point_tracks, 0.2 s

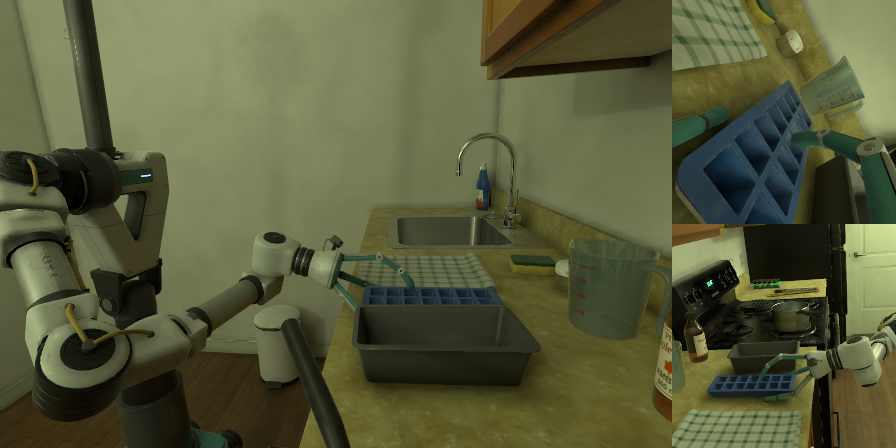R 144 137 694, 96 27 -10, -2 -28 -96, 90, tips 0 -69 200, 13 8 200, -60 35 200. Base. Camera 337, -5 -97 -22
0: (348.8, 273.9, 0.706)
1: (401.1, 292.6, 0.747)
2: (410.8, 287.9, 0.641)
3: (0.000, -0.069, 0.200)
4: (0.013, 0.008, 0.200)
5: (-0.060, 0.035, 0.200)
base: (0.000, 0.000, 0.000)

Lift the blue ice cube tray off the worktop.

0: (348.8, 273.9, 0.706)
1: (402.6, 291.9, 0.727)
2: (408.7, 288.9, 0.661)
3: (0.000, -0.046, 0.201)
4: (-0.005, -0.002, 0.193)
5: (-0.040, 0.024, 0.201)
